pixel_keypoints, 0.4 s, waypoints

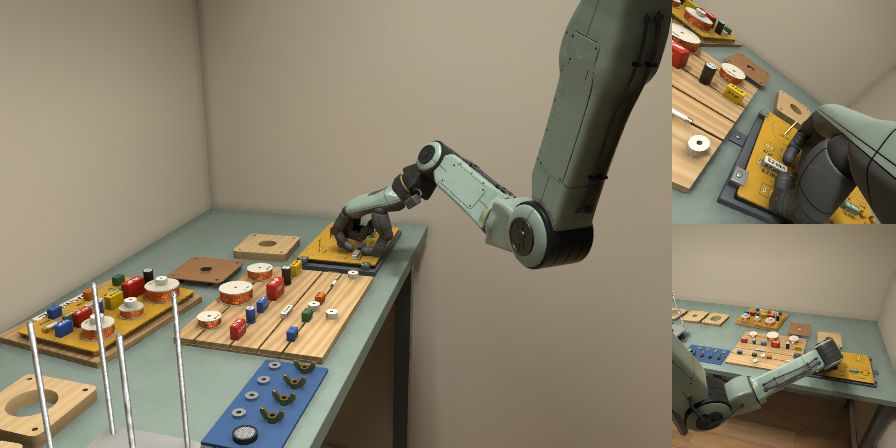R 45 63 1385, -16 91 37, -90 -29 33, 5, tips 22 39 128, 24 74 131, 8 52 88, -13 48 79. Camera 503, -1 -95 -30

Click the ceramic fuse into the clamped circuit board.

R528447493524530494516526492t500500500i500499500m500500501r500500500
